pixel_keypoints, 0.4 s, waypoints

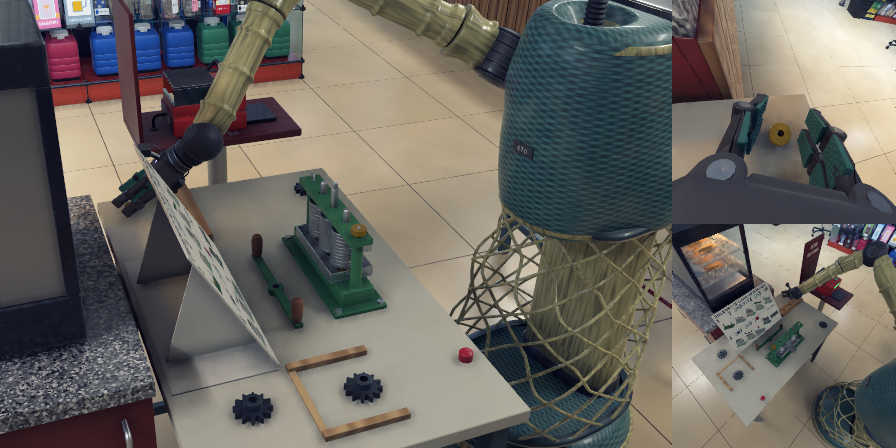R -466 -58 1882, -78 52 34, 3 -52 86, 52. Base. Camera 969, 4 -86 -51

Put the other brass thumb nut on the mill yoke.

R331417500292466509296455492 B500500500
